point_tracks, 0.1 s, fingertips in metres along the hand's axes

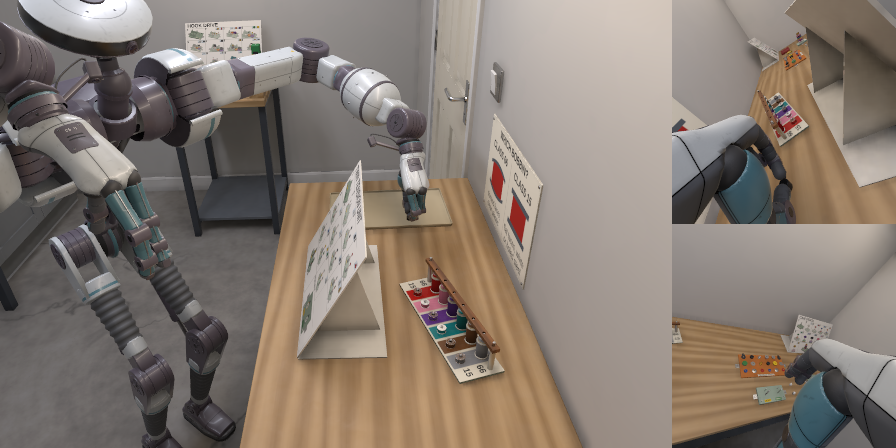R -278 20 693, 5 85 53, 77 31 -56, 119, tips 21 -14 152, 30 130 154, 6 130 155. L 204 -20 1433, 5 87 48, -19 -47 86, 1, tips 24 -42 134, 27 -72 136, 9 -55 79. Base. Camera 1643, -4 -85 -53
0: (96.6, 154.9, 0.630)
1: (95.5, 222.2, 0.732)
2: (153.4, 256.9, 0.655)
3 thumb: (0.021, -0.014, 0.152)
4 index: (0.030, 0.130, 0.154)
5 middle: (0.006, 0.130, 0.155)
10: (411.0, 175.0, 1.375)
11: (409.1, 213.9, 1.442)
12: (411.5, 217.4, 1.424)
13 thumb: (0.024, -0.042, 0.134)
14 index: (0.027, -0.072, 0.136)
15 middle: (0.009, -0.055, 0.079)
base: (0.000, 0.000, 0.000)

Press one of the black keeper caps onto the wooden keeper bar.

0: (96.2, 155.1, 0.629)
1: (95.3, 222.3, 0.732)
2: (153.2, 257.0, 0.654)
10: (417.5, 180.2, 1.330)
11: (415.3, 220.1, 1.397)
12: (417.4, 223.8, 1.379)
13 thumb: (0.024, -0.047, 0.132)
14 index: (0.027, -0.067, 0.134)
